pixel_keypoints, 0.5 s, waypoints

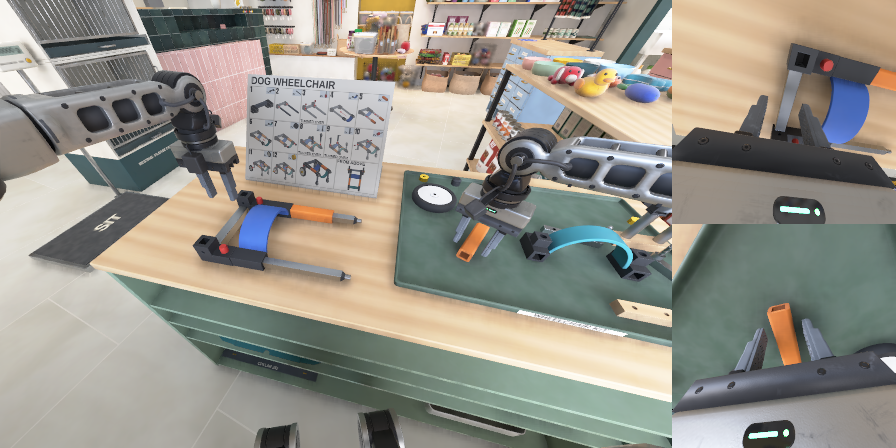R 295 41 499, 0 73 68, -74 -46 49, 50. L -264 -72 534, 0 72 69, 98 14 -16, 44. Base. Head -7 43. Camera 406, 0 -73 -69

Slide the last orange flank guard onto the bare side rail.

R659467513649544512616520511 L365378501401456499373450502 B500500500
